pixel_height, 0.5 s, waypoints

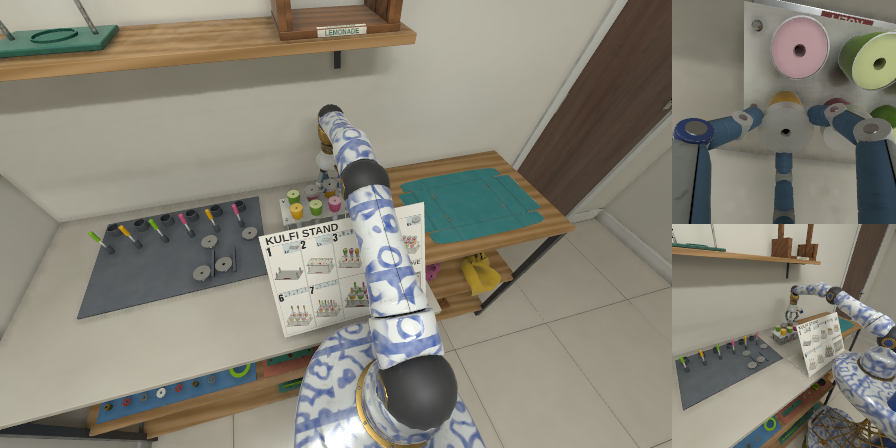R -21 642 720, -3 100 6, -99 -3 11, 47, tips 0 -31 146, 29 16 146, -27 16 146. Base. Head -14 50. Camera 764, 0 77 64, 100 0 0

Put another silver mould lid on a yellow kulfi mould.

R329184117494500497485t500508497i489494496m510496497 B500500500
